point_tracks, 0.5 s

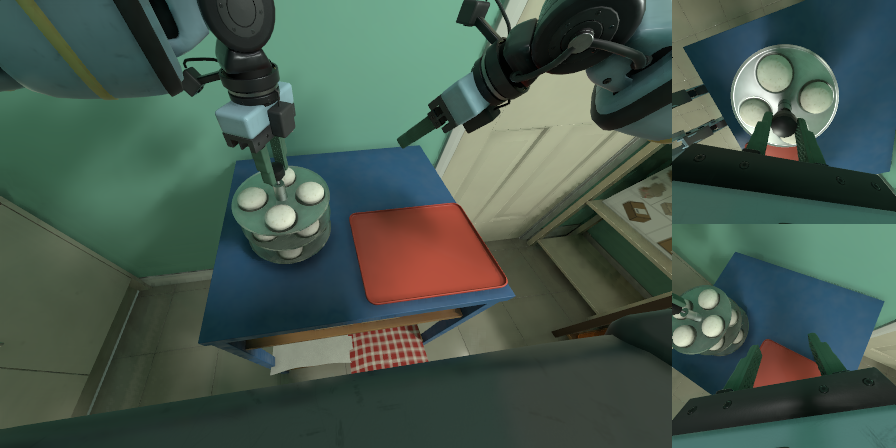R 145 -165 397, -43 15 89, 70 -57 43, 66. L -106 -94 389, 0 61 79, 37 -73 57, 32. Base. Camera 1249, 0 -61 -79
0: (486.4, 82.5, 0.290)
1: (402.9, 140.2, 0.379)
2: (429.1, 121.2, 0.416)
10: (254.9, 95.2, 0.294)
11: (281.7, 160.2, 0.404)
12: (266.0, 178.1, 0.374)
base: (0.000, 0.000, 0.000)

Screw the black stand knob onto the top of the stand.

0: (486.5, 82.4, 0.290)
1: (402.9, 140.1, 0.379)
2: (429.1, 121.1, 0.416)
10: (256.4, 101.4, 0.300)
11: (278.0, 168.9, 0.401)
12: (272.1, 175.8, 0.389)
